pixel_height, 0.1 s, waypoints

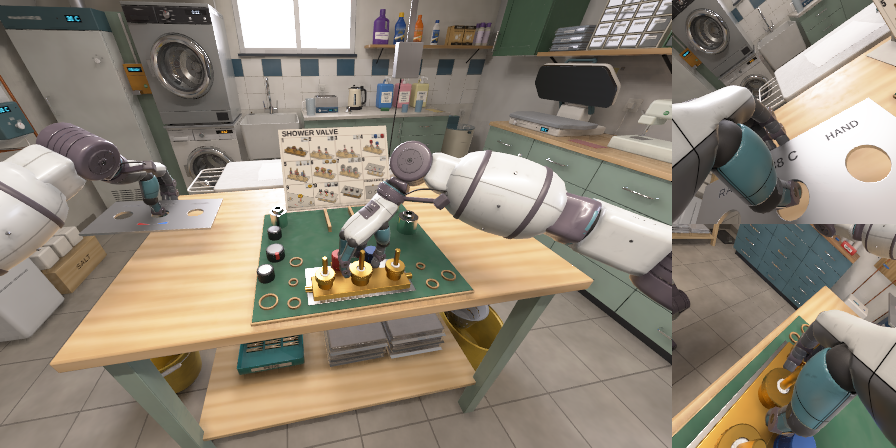R 60 402 436, -1 100 1, -91 -1 -42, 35, tips 21 19 154, 21 96 155, 9 54 93. L -473 336 612, -3 98 18, 17 19 -97, 50, tips 22 -23 153, 30 -93 155, 6 -93 155. Base. Head -10 33. Camera 479, 0 55 84, 100 0 0

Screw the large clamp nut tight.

R361265078499488499496t500503500i500497500m500500500 L165204144499499499485t501486498i500509499m500504498 B500500500 E500501
